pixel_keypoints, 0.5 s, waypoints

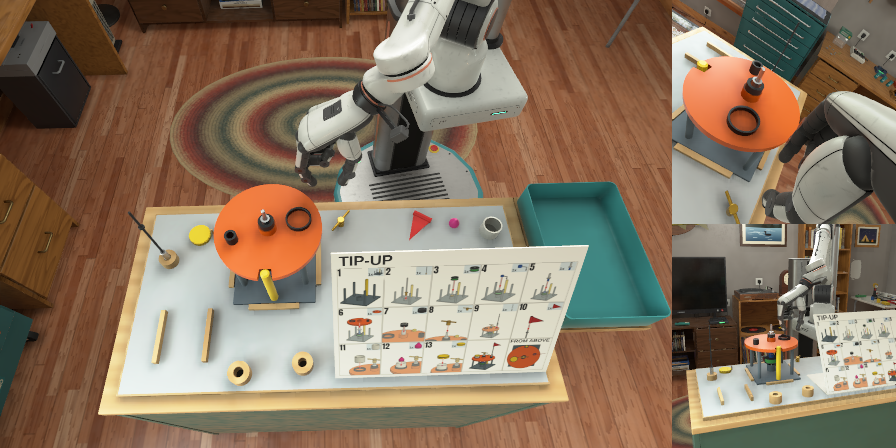R -18 -95 876, 1 58 81, -100 3 -1, 24, tips 21 35 176, 22 99 178, 9 61 105, -14 57 93, -30 56 84. Camera 892, -1 -49 -87

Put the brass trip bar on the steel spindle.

R505419606513474592497475592t500500500i500500500m499500500r500500499l500500500
